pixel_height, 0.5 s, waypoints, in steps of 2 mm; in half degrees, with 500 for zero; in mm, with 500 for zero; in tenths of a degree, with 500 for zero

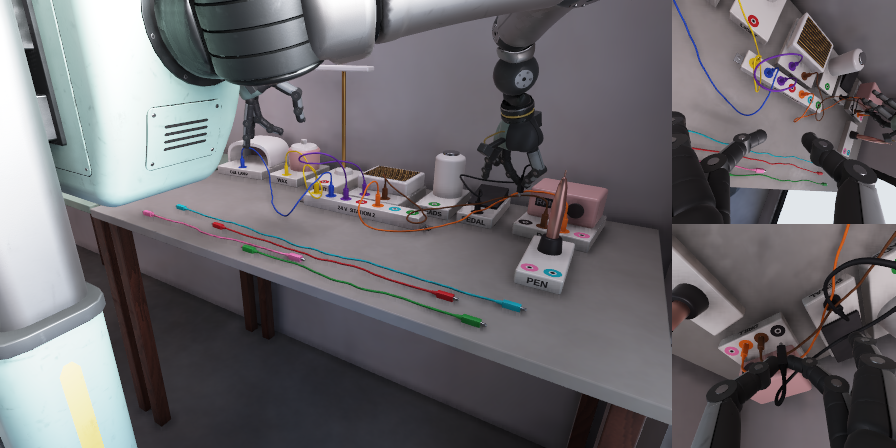R 391 269 874, 29 93 23, -48 -7 87, 4, tips 0 -13 143, 23 79 145, 0 9 145, -23 89 140. L -106 158 945, 52 83 20, 85 -49 -20, 39, tips 0 30 145, 23 -103 129, 0 -28 147, -23 -102 129. Base. Camera 1180, 0 39 92, 100 1 0

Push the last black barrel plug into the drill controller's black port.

R525200431502499502496t500537474i500500500m500449451r500500500 L287121511500500500501t500500500i500499500m500500500r500500500 B500500500
